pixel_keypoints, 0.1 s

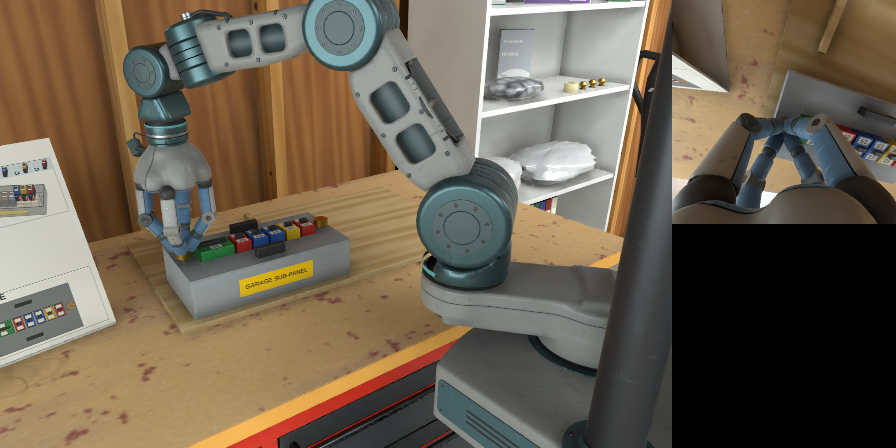R -241 26 888, 2 92 39, 100 -4 5, 5, tips 0 -12 158, 12 0 158, 0 11 158, -13 0 158. Base. Camera 476, -1 -92 -39

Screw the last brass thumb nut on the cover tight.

R336418500339528499352527499t500500500i499500499m500500499r501500499 B500500500
